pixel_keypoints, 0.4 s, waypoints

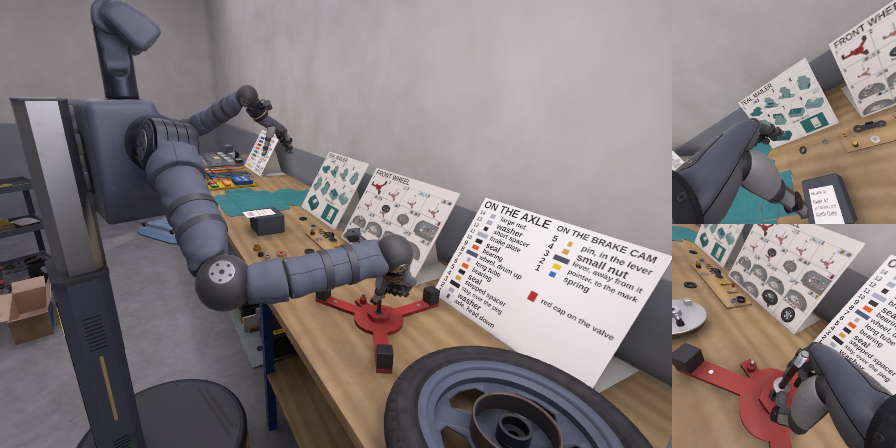R 108 179 872, -26 82 50, 58 -29 77, 11, tips 17 27 107, 18 63 108, 6 44 67, -10 41 60, -22 40 54. L -219 -272 1358, -2 94 34, -75 21 -63, 96, tips 15 12 123, 21 -106 124, 4 -106 125, -13 -107 122, -28 -104 102. Base. Camera 523, 2 -94 -34

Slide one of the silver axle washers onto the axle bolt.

R560572514540630517545624510t499501499i501495498m500500499r500500499l501500500 L440341500
